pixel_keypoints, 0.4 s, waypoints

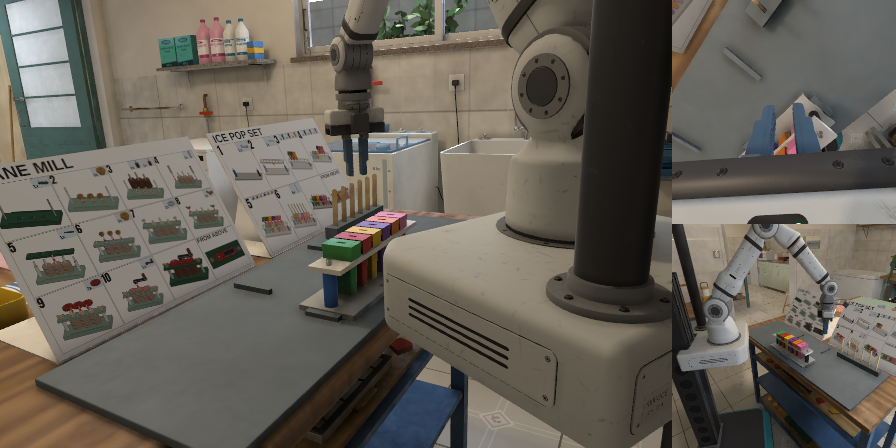R 42 -111 1032, 5 96 27, 96 -12 25, 17. Base. Camera 1171, -5 -96 -26

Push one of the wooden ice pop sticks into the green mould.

R499337566496422558508418571 B500500500
